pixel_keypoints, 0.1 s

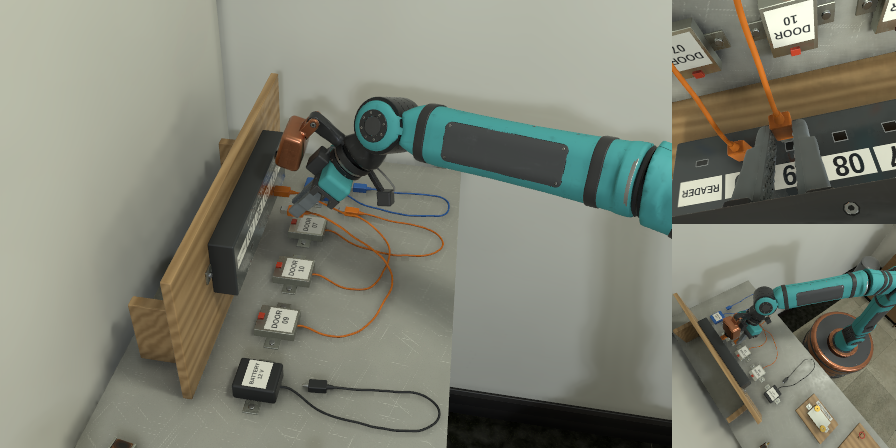R -62 -32 1153, -64 52 57, -17 63 -76, 16. Camera 849, 2 -77 -64

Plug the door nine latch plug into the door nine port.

R500408501457464496453474506
